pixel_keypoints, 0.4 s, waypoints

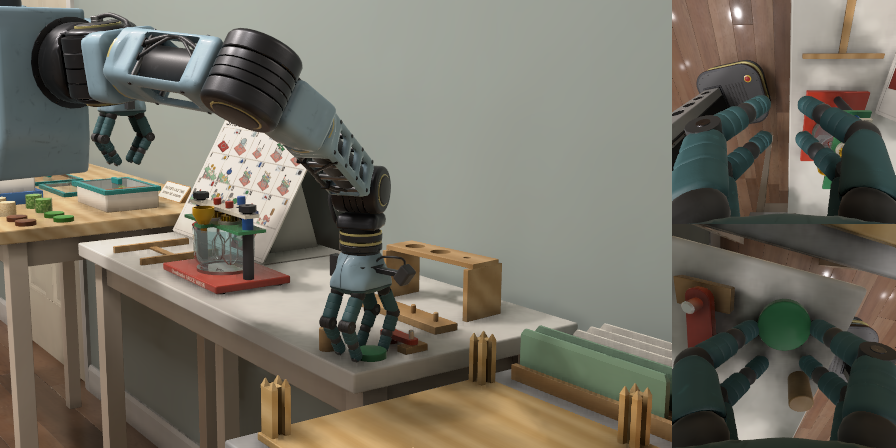R 34 169 1385, 0 98 18, -67 13 -73, 41, tips 18 -28 131, 19 29 131, -19 22 130, -19 -23 130. L -401 -127 1858, 0 98 18, 84 -10 54, 22, tips 19 19 131, 19 -19 131, -19 -19 131, -19 19 131. Base. Camera 430, 0 -98 -18

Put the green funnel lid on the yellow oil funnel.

R521503497531623493510634501t500504500i500493499m500498499r500501500 L286303500298397499280399501t500501500i500500500m500500500r500499500 B500500500
